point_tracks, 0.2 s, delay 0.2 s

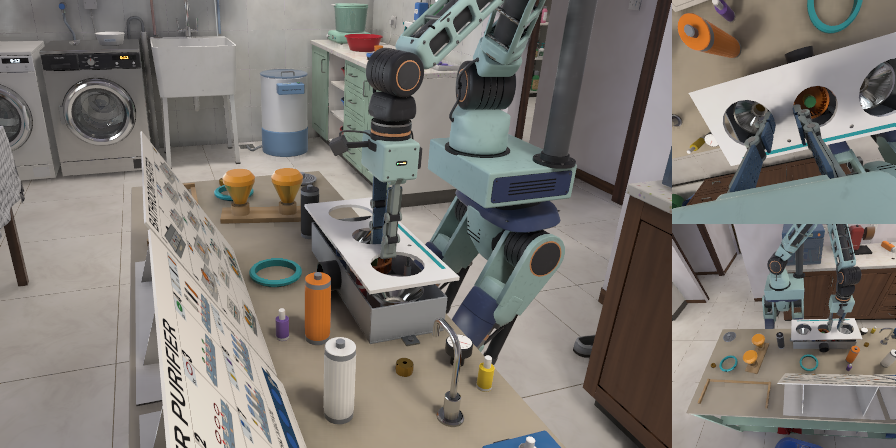R 81 28 971, -3 91 41, -32 -39 86, 33. Base. Camera 1361, 2 -91 -41
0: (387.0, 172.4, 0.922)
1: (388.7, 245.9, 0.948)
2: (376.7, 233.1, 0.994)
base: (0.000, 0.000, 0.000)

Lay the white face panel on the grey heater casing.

0: (386.7, 177.8, 0.925)
1: (386.8, 249.1, 0.958)
2: (378.0, 239.0, 0.992)
